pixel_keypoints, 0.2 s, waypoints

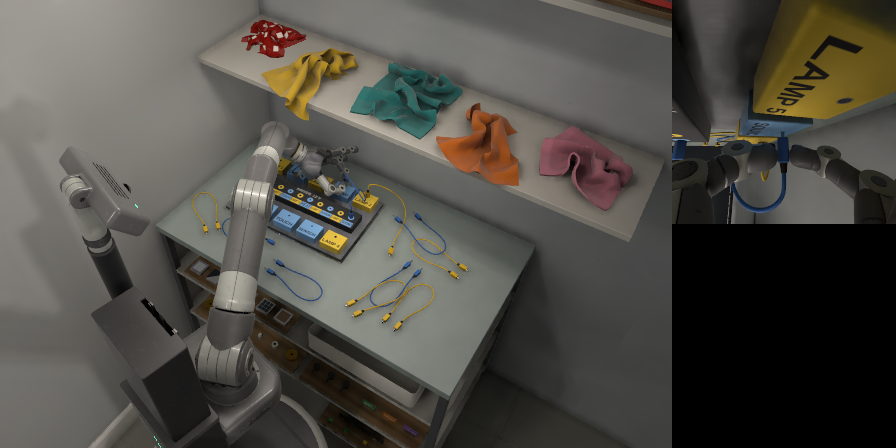R 33 -133 1902, 80 48 37, 19 -77 61, 10, tips 0 -18 156, 30 126 155, 0 15 160, -30 126 156. Base. Camera 1381, 0 -67 -74

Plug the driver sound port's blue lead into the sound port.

R485402490508443497510430501t500500500i500500500m500501500r500500500 B500500500
